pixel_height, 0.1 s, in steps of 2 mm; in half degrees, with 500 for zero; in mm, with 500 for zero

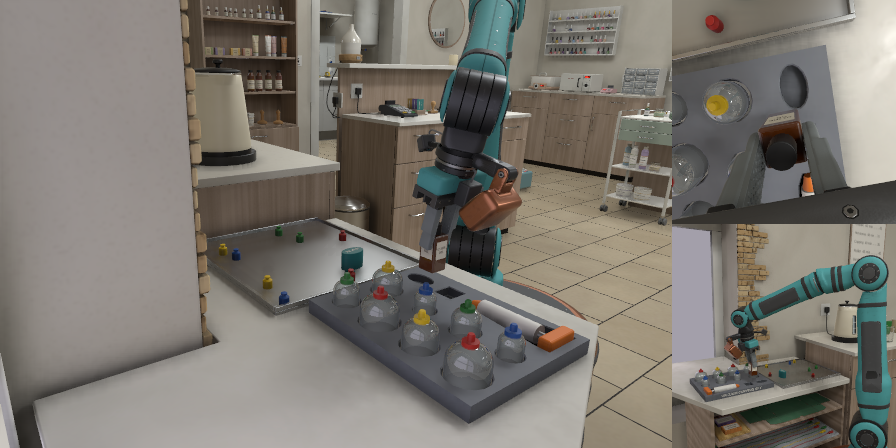R 165 264 774, -14 98 16, 78 1 62, 31. Camera 1096, 1 30 95, 100 -2 0

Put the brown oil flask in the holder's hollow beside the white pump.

R454252406500503499491
